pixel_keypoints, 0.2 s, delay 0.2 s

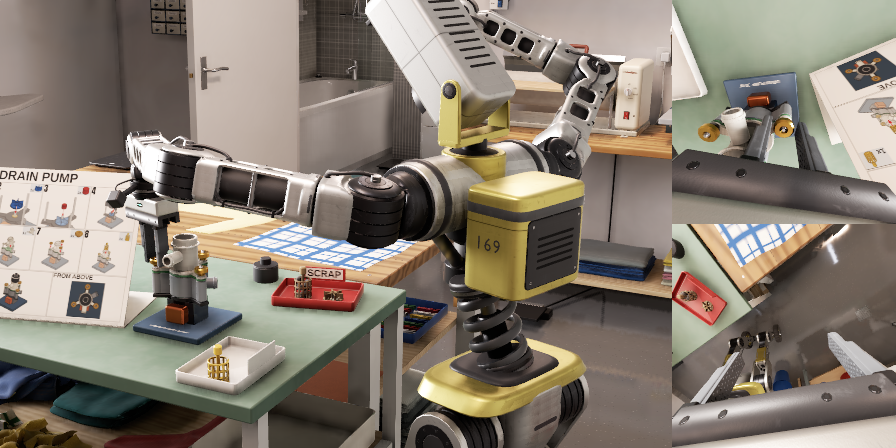R 255 -228 2060, 0 96 27, 74 -18 65, 110. L -335 62 1848, 4 96 27, -68 -17 71, 31. Base. Camera 704, 0 -96 -27

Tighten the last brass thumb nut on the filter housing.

R623249500 L315455500317546494323550506 B500500500
